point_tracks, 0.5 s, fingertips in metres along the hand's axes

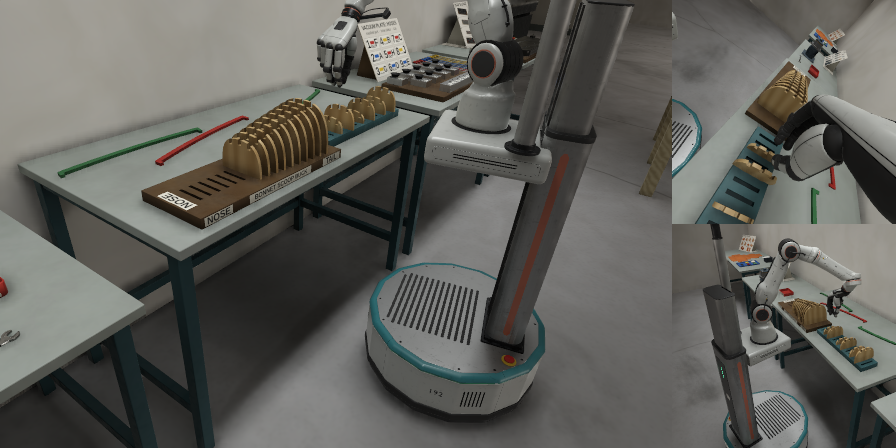R 14 -489 1556, -5 85 52, -55 41 -72, 18, tips 22 47 177, 33 86 178, 9 86 178, -14 57 94, -31 55 85. Base. Camera 1381, 6 -86 -51
0: (341.0, 40.8, 1.493)
1: (342.2, 77.3, 1.570)
2: (336.0, 79.4, 1.542)
3 thumb: (0.022, 0.047, 0.177)
4 index: (0.033, 0.086, 0.178)
5 middle: (0.009, 0.086, 0.178)
6 ring: (-0.014, 0.057, 0.094)
7 little: (-0.031, 0.055, 0.085)
base: (0.000, 0.000, 0.000)

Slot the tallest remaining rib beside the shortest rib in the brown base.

0: (360.0, 40.8, 1.593)
1: (360.6, 75.1, 1.669)
2: (355.0, 77.1, 1.642)
3 thumb: (0.022, 0.046, 0.177)
7 little: (-0.030, 0.055, 0.085)
